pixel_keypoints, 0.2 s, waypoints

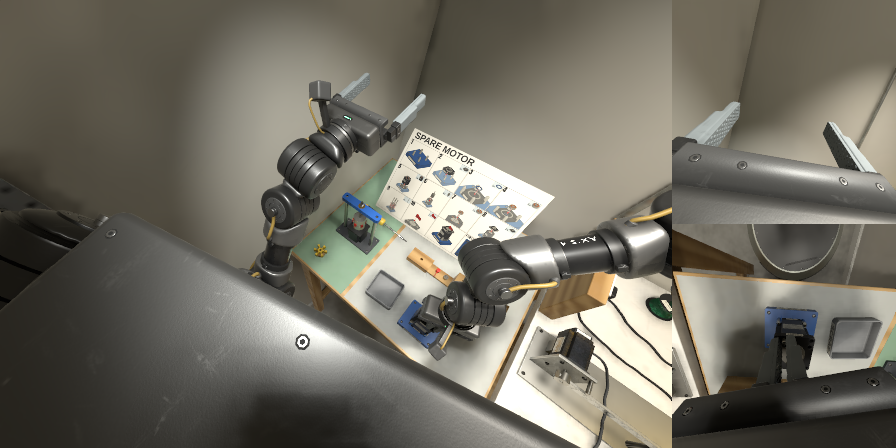R 239 249 608, 0 53 85, -91 -36 22, 8. L 96 -235 442, 68 -70 20, 71 56 -44, 110. Base. Camera 771, 0 -53 -85

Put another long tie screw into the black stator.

R615634511599653511592647508 L507366500 B500500500
